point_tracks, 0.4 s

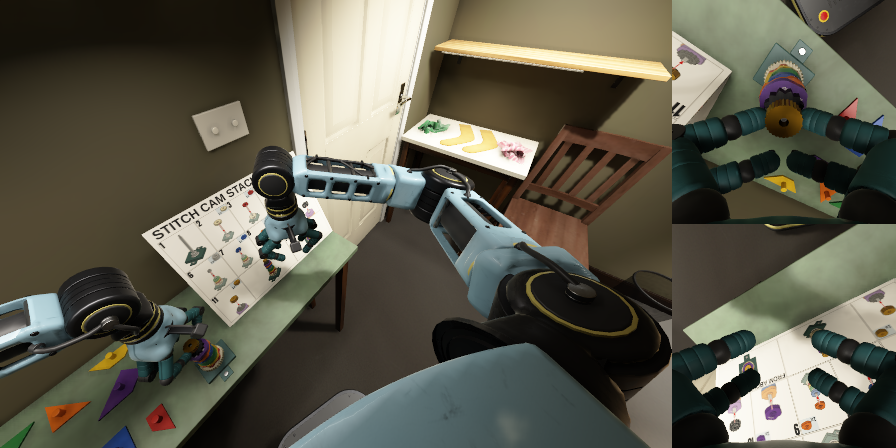R -104 64 534, 0 68 74, -92 29 -27, 40, tips 19 -28 112, 19 28 112, -19 28 112, -19 -28 112. L -301 249 450, 0 68 73, -4 73 -68, 19, tips 19 18 109, 19 -18 109, -19 -11 105, -19 10 105. Base. Camera 611, 0 -68 -74
0: (283.2, 214.5, 0.446)
1: (303.5, 246.0, 0.542)
2: (279.2, 254.1, 0.526)
3: (0.019, -0.028, 0.112)
4: (0.019, 0.028, 0.112)
5: (-0.019, 0.028, 0.112)
6: (-0.019, -0.028, 0.112)
10: (148.3, 326.8, 0.362)
11: (180.1, 358.3, 0.437)
12: (189.7, 336.5, 0.463)
13: (0.019, 0.018, 0.109)
14: (0.019, -0.018, 0.109)
15: (-0.019, -0.011, 0.105)
16: (-0.019, 0.010, 0.105)
base: (0.000, 0.000, 0.000)

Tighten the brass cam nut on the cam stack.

0: (283.2, 214.6, 0.446)
1: (303.5, 246.1, 0.542)
2: (279.2, 254.2, 0.526)
10: (153.1, 321.1, 0.368)
11: (182.8, 348.0, 0.449)
12: (193.4, 336.5, 0.463)
13: (0.019, 0.010, 0.105)
14: (0.019, -0.007, 0.103)
15: (-0.019, -0.011, 0.104)
16: (-0.019, 0.010, 0.104)
base: (0.000, 0.000, -0.001)
